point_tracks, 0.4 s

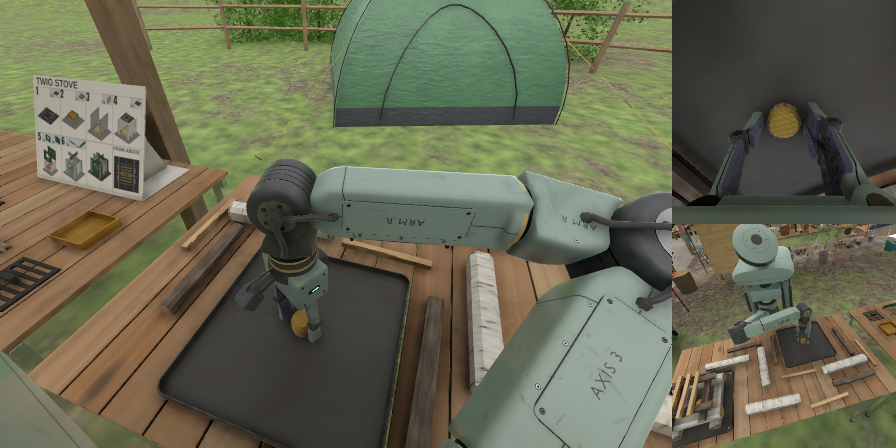R -57 159 473, 0 77 64, -67 -48 57, 52. Base. Camera 459, 0 -77 -64
0: (294.6, 270.8, 0.396)
1: (314.7, 332.7, 0.453)
2: (289.1, 304.1, 0.494)
base: (0.000, 0.000, 0.000)

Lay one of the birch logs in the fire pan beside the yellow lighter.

0: (315.8, 237.8, 0.365)
1: (334.0, 310.5, 0.419)
2: (305.9, 278.7, 0.465)
